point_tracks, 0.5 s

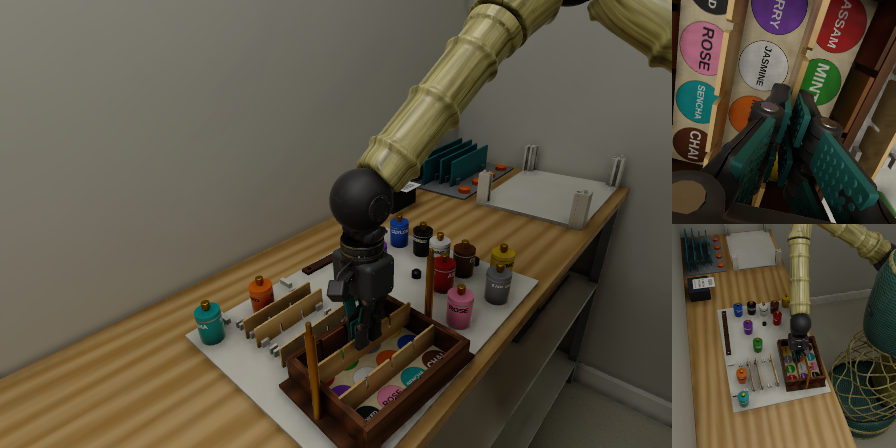R 46 174 653, 5 90 43, -66 -30 69, 3. Base. Camera 1390, -6 -89 -44
0: (361.9, 267.8, 0.601)
1: (368.9, 334.4, 0.645)
2: (358.7, 327.5, 0.661)
base: (0.000, 0.000, 0.000)

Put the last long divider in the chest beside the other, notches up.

0: (362.6, 275.1, 0.607)
1: (368.8, 340.2, 0.652)
2: (359.9, 334.1, 0.666)
